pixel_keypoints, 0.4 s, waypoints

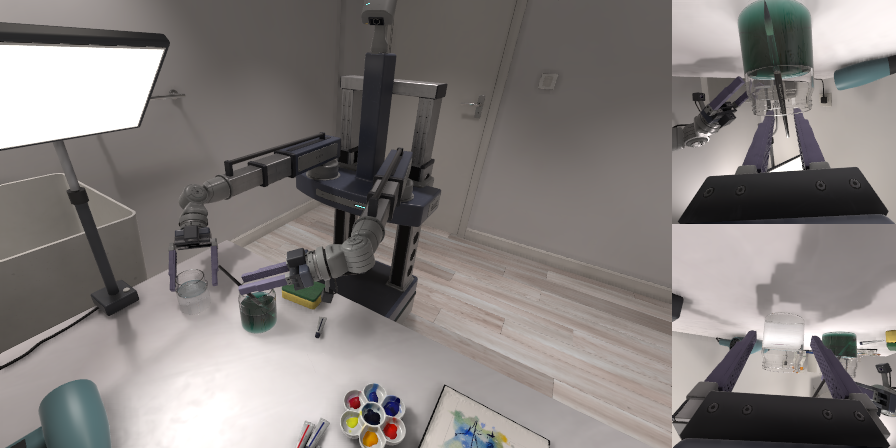R -336 140 760, 20 88 -43, 96 -9 26, 80. L -185 123 664, -97 25 3, 10 48 -87, 28. Camera 542, 4 -88 -48

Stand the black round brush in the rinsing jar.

R357529465333605462380595464 L466565500409598500412576500
